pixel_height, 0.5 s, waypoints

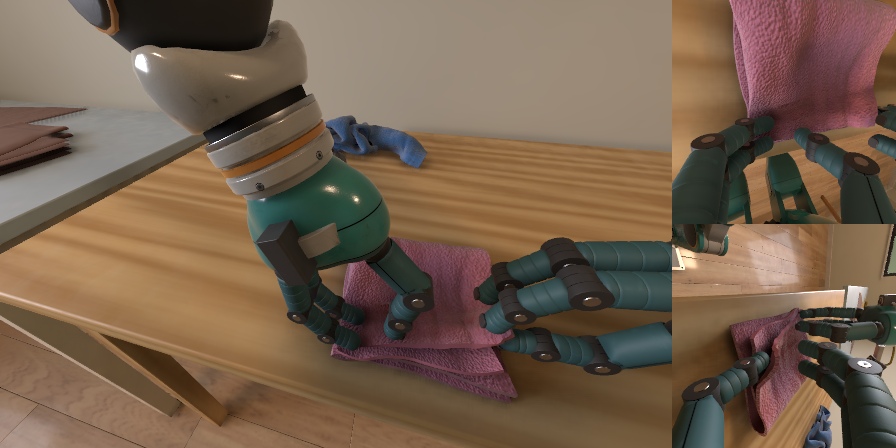R 132 170 91, -79 58 22, -56 -82 14, 29, tips 0 -24 145, 12 22 147, -12 22 147. L 30 195 104, 39 92 -11, 89 -40 -23, 20, tips 0 19 145, 12 -18 146, -12 -18 147. Base. Head 14 39. Camera 230, 0 63 78, 100 0 0

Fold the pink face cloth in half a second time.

R519322063500500500499t500501500i500501500m500500500 L370323035500500500502t500500500i500497501m500498502 B500500500 E500500
